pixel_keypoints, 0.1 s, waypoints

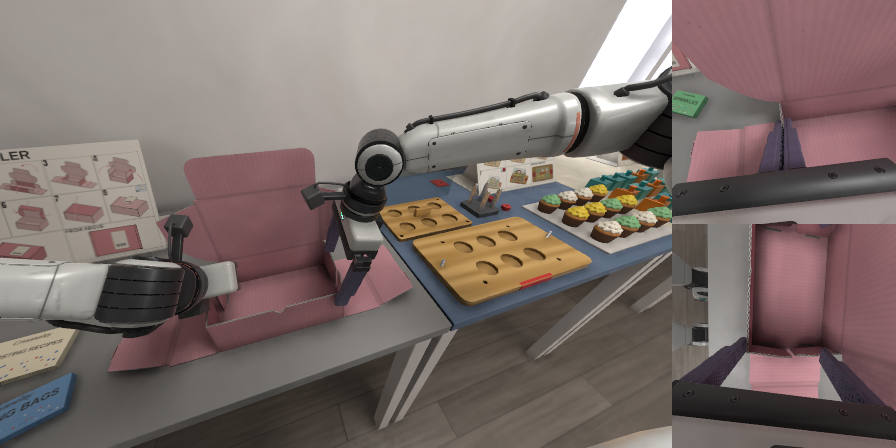R -2 99 469, -23 73 64, -19 -68 71, 121. L -250 124 481, -19 21 96, 96 -17 23, 2. Base. Camera 439, 0 -80 -60

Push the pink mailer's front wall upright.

R514513513505616518493536506 L362589504396580509371588496 B500500500
